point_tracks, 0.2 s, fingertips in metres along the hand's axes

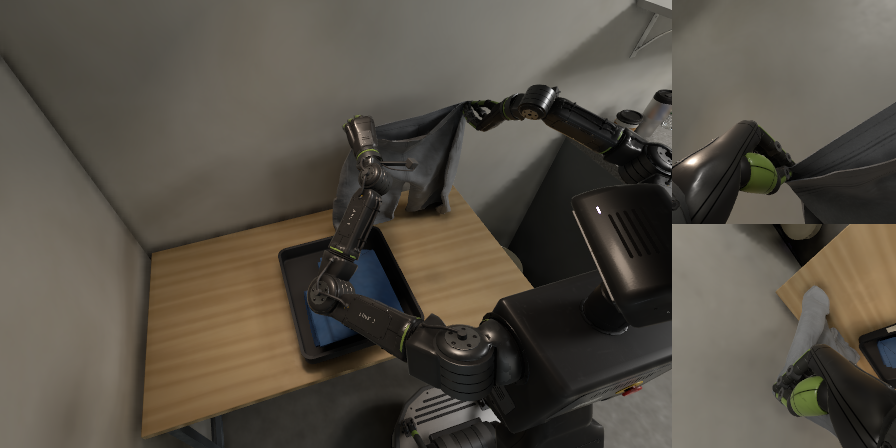R 408 -354 1055, -48 -64 60, 5 66 75, 0, tips 14 46 123, 22 51 126, 4 51 127, -12 47 122, -27 48 109. L 69 -268 1001, -13 -32 94, 13 93 34, 0, tips 12 -43 123, 21 -48 125, 4 -51 127, -12 -47 122, -27 -49 109. Base. Camera 1029, -4 -66 -75
0: (503.3, 122.8, 0.984)
1: (473.3, 100.6, 1.048)
2: (471.7, 106.8, 1.063)
3 thumb: (0.014, 0.046, 0.123)
4 index: (0.022, 0.051, 0.126)
5 middle: (0.004, 0.051, 0.127)
6 ring: (-0.012, 0.047, 0.122)
7 little: (-0.027, 0.048, 0.109)
10: (369.1, 131.2, 0.889)
11: (360.0, 131.4, 1.005)
12: (359.2, 124.1, 0.998)
13 thumb: (0.012, -0.043, 0.123)
14 index: (0.021, -0.048, 0.125)
15 middle: (0.004, -0.051, 0.127)
16 ring: (-0.012, -0.047, 0.122)
17 little: (-0.027, -0.049, 0.109)
base: (0.000, 0.000, 0.000)

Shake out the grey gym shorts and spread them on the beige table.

0: (503.7, 129.6, 0.990)
1: (473.6, 107.6, 1.056)
2: (472.0, 113.6, 1.071)
3 thumb: (0.022, 0.084, 0.098)
4 index: (0.018, 0.024, 0.111)
5 middle: (0.005, 0.036, 0.118)
10: (369.8, 139.3, 0.896)
11: (360.6, 138.2, 1.011)
12: (359.8, 131.1, 1.004)
13 thumb: (0.022, -0.084, 0.096)
14 index: (0.018, -0.024, 0.110)
15 middle: (0.005, -0.034, 0.117)
16 ring: (-0.012, -0.048, 0.122)
